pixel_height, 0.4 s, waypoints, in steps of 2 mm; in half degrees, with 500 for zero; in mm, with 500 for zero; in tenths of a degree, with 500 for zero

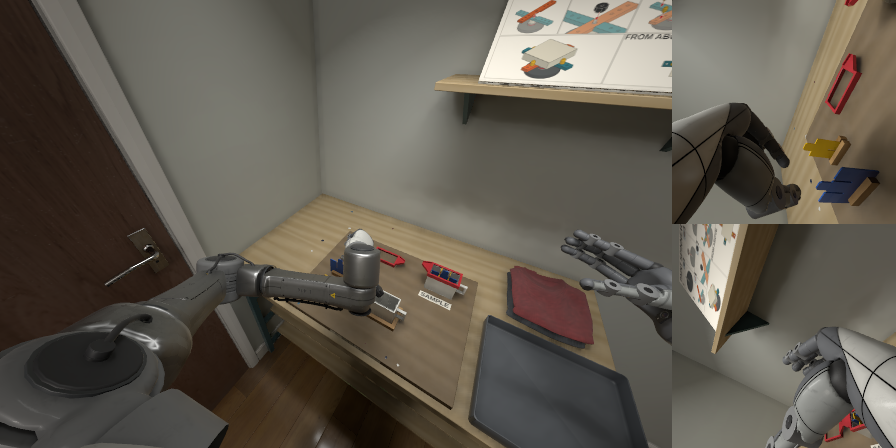R 405 272 255, -82 -12 56, 55 7 83, 104, tips 9 -10 133, 25 112 135, 7 113 135, -11 113 131. L 37 508 502, -44 76 48, -57 18 -80, 12, tips 15 -30 134, 16 -70 135, 7 -47 80, -11 -43 71. Base. Camera 1471, 0 62 79, 100 0 0

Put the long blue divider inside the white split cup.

R586258600500500500500 L350256473497502512501t500500500i499499500m500500500r500500500 B500500500
